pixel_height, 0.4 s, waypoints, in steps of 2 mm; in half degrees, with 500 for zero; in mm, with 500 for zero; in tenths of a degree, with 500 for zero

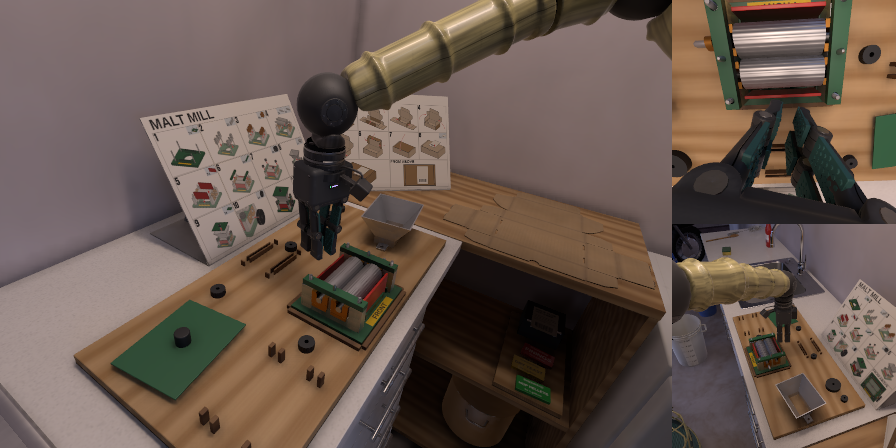R -1 338 522, 1 100 0, -78 1 -63, 16. Base. Camera 1363, 4 50 87, 100 -9 0

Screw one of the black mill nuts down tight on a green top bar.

R282250505499414501500 B500500500
